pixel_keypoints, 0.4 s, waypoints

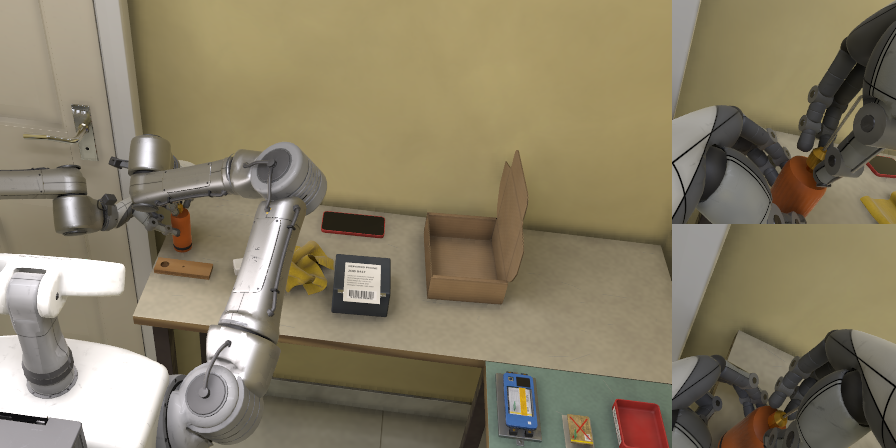R -345 -42 1731, -5 76 65, 36 -59 72, 17, tips 16 33 134, 26 68 135, 6 66 134, -11 46 60. L -355 -1 1767, 83 47 30, -9 65 -75, 34, tips 15 -26 134, 26 -76 135, 6 -75 135, -11 -47 60. Base. Camera 1241, 6 -76 -65

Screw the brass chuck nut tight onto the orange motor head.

R340404501346480500341461501t500500500i500500500m501503501r500498509 L294464503340510506344493500t505458483i496523493m499521492r500500500
